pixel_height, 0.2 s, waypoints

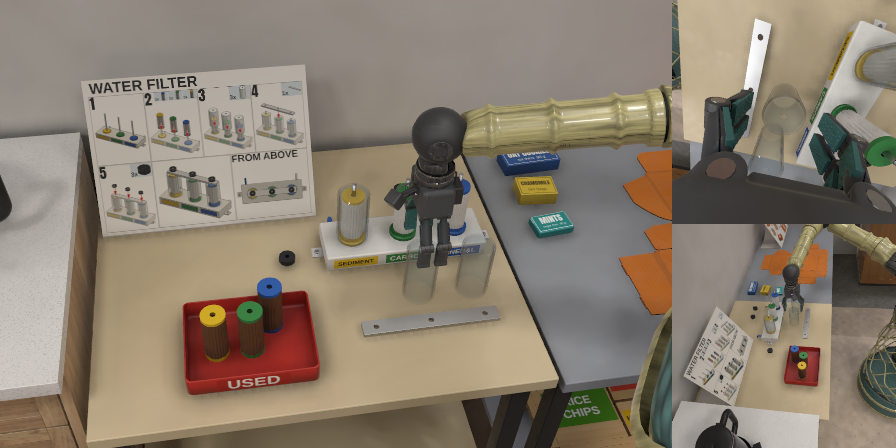R 177 997 990, 0 100 0, -17 0 99, 83. Camera 1132, 2 70 72, 100 -2 0

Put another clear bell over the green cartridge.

R423249113
